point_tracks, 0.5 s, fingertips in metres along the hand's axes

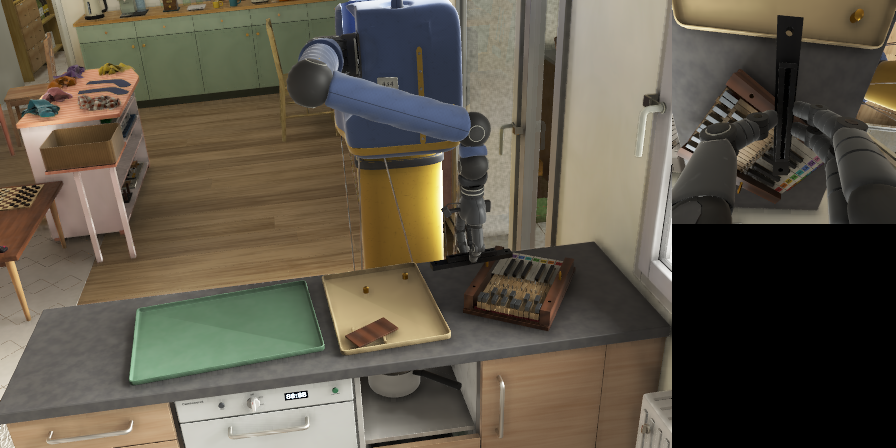R 373 78 1975, 7 87 49, -18 -47 86, 14, tips 0 -18 176, 15 19 178, -15 19 178. Base. Camera 1131, -8 -89 -45
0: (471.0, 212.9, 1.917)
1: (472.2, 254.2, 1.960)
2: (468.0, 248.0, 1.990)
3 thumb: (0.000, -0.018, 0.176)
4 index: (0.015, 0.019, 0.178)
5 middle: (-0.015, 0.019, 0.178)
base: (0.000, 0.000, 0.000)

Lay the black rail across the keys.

0: (515.8, 210.4, 1.908)
1: (514.1, 250.8, 1.958)
2: (515.5, 247.0, 1.974)
3 thumb: (0.000, 0.009, 0.162)
4 index: (0.015, -0.004, 0.168)
5 middle: (-0.015, -0.004, 0.168)
